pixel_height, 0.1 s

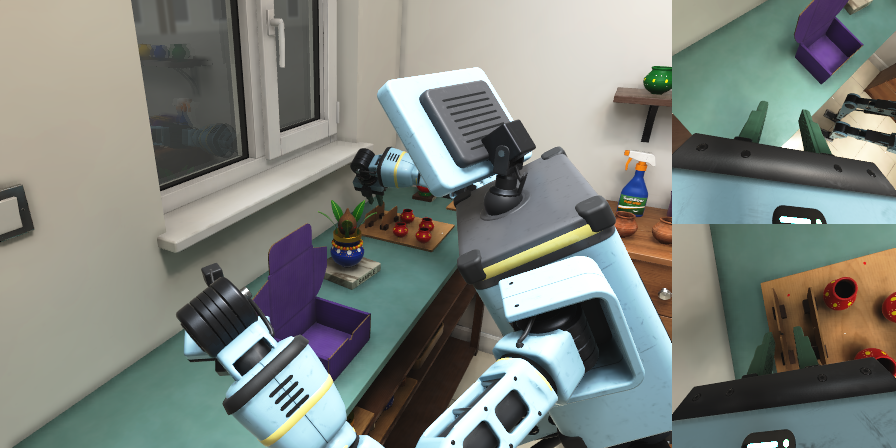R 145 656 1701, 26 85 46, 87 0 -50, 28. L -153 490 620, -7 76 64, 99 0 10, 44. Base. Camera 752, 0 40 92, 100 0 0

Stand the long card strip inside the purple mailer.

R373201092501500500500 L236353262 B500500500
